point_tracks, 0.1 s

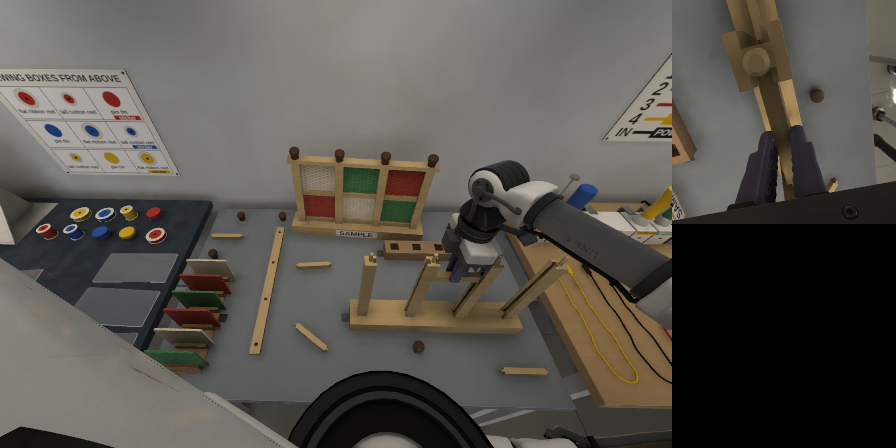R 250 104 577, -2 74 67, -3 67 -74, 13. Base. Head 26 48. Camera 1454, 0 -67 -74
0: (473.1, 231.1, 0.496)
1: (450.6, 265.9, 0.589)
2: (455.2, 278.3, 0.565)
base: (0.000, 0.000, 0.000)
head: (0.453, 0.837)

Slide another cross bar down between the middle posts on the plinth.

0: (464.2, 247.1, 0.531)
1: (445.0, 279.9, 0.619)
2: (447.5, 287.3, 0.604)
